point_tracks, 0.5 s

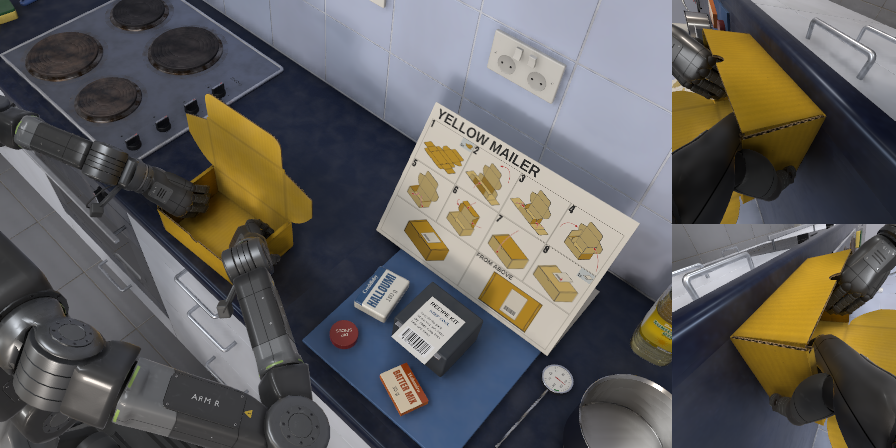R -134 61 1307, 50 15 85, -74 -44 51, 13, tips 15 33 125, 21 61 125, 4 60 126, -13 60 122, -28 62 109. L -305 -51 1398, 34 -6 94, -75 -62 23, 5, tips 15 -38 123, 20 -59 125, 4 -58 124, -12 -55 121, -27 -58 109. Base. Camera 1108, 1 -61 -80
0: (230.8, 246.2, 1.205)
1: (274.4, 257.1, 1.298)
2: (263.3, 249.7, 1.315)
3: (0.015, 0.033, 0.125)
4: (0.021, 0.061, 0.125)
5: (0.004, 0.060, 0.126)
6: (-0.013, 0.060, 0.122)
7: (-0.028, 0.062, 0.109)
10: (161.1, 200.9, 1.286)
11: (189.6, 195.8, 1.401)
12: (197.8, 202.9, 1.396)
13: (0.015, -0.038, 0.123)
14: (0.020, -0.059, 0.125)
15: (0.004, -0.058, 0.124)
16: (-0.012, -0.055, 0.121)
17: (-0.027, -0.058, 0.109)
base: (0.000, 0.000, 0.000)

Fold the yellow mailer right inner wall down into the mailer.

0: (231.8, 251.5, 1.225)
1: (276.0, 255.4, 1.318)
2: (269.3, 251.2, 1.329)
3: (0.016, 0.047, 0.121)
4: (0.021, 0.055, 0.124)
5: (0.004, 0.058, 0.124)
6: (-0.013, 0.055, 0.121)
7: (-0.028, 0.057, 0.109)
10: (160.7, 203.8, 1.291)
11: (190.3, 198.2, 1.405)
12: (196.8, 203.9, 1.401)
13: (0.015, -0.053, 0.117)
14: (0.020, -0.051, 0.122)
15: (0.004, -0.056, 0.123)
16: (-0.013, -0.053, 0.120)
